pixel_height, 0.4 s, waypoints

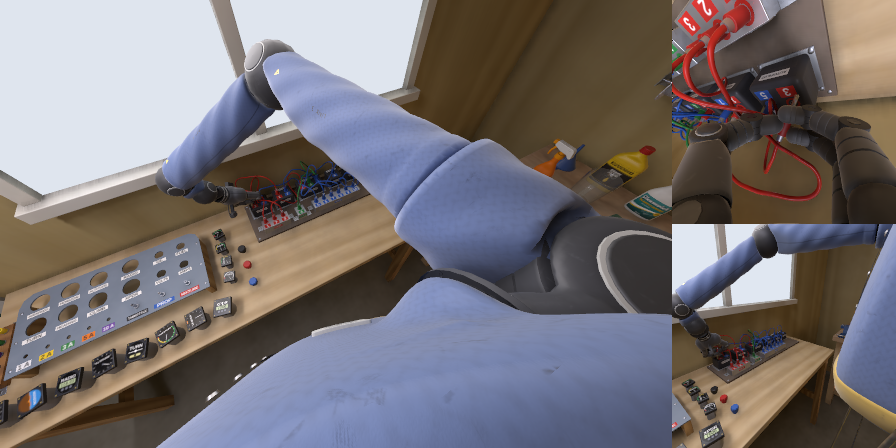R -367 763 632, 23 79 56, -97 26 3, 0, tips 0 -12 160, 15 2 157, -15 13 162. Base. Head -24 57. Camera 871, 0 84 55, 100 0 0

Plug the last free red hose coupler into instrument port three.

R251199107500500500500t500508495i500501500m500490495 B500500500 E501500
